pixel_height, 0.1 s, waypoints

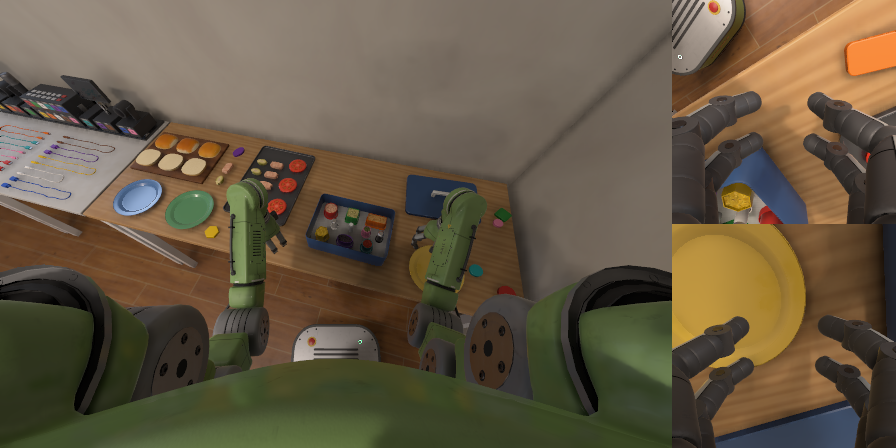R 320 718 316, -1 100 -1, -85 -1 53, 51, tips 19 -33 147, 18 34 147, -18 34 147, -18 -34 147. L -217 697 330, 0 100 0, -69 0 73, 34, tips 19 25 147, 18 -25 146, -18 -25 147, -18 25 146. Base. Head 0 60. Camera 820, 0 87 49, 100 0 0

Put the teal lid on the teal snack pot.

R455255082500511499498t500501500i500500500m500501500r500502500 L272240123500502500501t500499500i500500500m500500500r500500500 B500500500 E499500
